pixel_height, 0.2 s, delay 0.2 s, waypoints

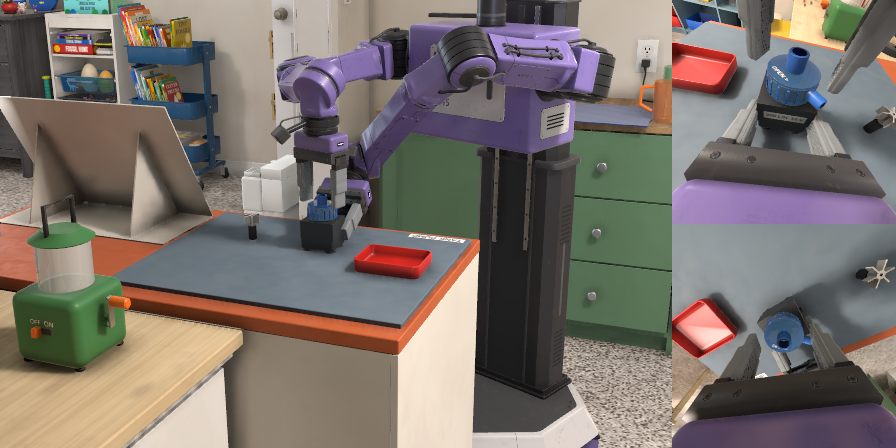R -33 460 1591, 0 100 0, -74 0 67, 70. L -24 528 1613, -34 42 -84, -93 0 38, 66. Base. Camera 568, 0 31 95, 100 2 0

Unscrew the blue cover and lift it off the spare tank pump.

R321196108500611500500 L327227040500500500490 B501500500
